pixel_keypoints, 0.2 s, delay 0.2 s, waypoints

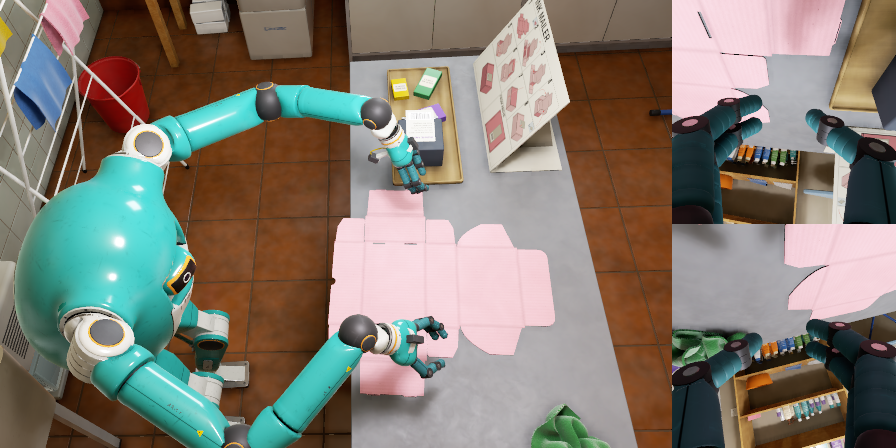R 212 259 1301, 73 24 64, 0 -93 36, 40, tips 0 -29 145, 12 28 147, -12 28 147. L 212 -112 1566, 52 59 62, 13 -77 62, 40, tips 0 29 145, 12 -28 147, -12 -28 146. Base. Camera 1386, -7 -54 -84

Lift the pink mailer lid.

R559675504588711513587674514t500499500i500500500m500500500 L562384500584421498583444501t500500501i500500500m500500501 B500500500
